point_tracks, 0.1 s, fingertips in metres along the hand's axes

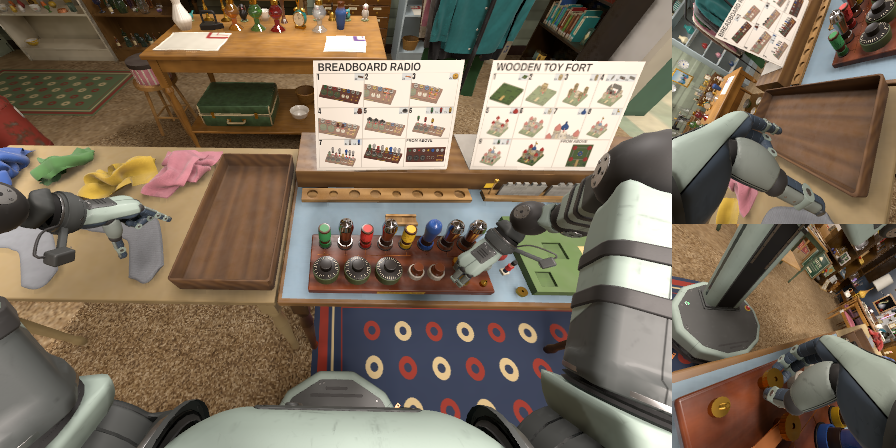R 315 136 629, -1 59 81, -89 36 -27, 15, tips 12 25 104, 19 54 105, 5 51 105, -8 35 47. L -377 22 505, 0 59 81, -52 69 -51, 61, tips 12 11 103, 13 -89 104, 5 -36 62, -9 -34 55. Base. Camera 1396, 0 -59 -80
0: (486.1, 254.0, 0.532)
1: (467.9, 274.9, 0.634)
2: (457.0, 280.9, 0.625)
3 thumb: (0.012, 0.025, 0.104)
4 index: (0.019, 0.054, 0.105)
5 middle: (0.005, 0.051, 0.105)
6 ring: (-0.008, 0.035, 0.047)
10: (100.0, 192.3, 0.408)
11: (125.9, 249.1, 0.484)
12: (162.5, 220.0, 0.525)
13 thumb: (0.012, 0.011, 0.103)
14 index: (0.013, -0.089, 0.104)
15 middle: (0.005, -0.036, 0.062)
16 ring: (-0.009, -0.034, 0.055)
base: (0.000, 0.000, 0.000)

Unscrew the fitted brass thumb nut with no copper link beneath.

0: (485.9, 254.5, 0.532)
1: (464.2, 275.4, 0.633)
2: (460.7, 281.3, 0.624)
3 thumb: (0.015, 0.049, 0.095)
4 index: (0.018, 0.040, 0.101)
5 middle: (0.005, 0.043, 0.101)
6 ring: (-0.008, 0.036, 0.047)
10: (99.8, 192.3, 0.409)
11: (125.7, 249.2, 0.485)
12: (162.5, 220.0, 0.526)
14 index: (0.013, -0.090, 0.104)
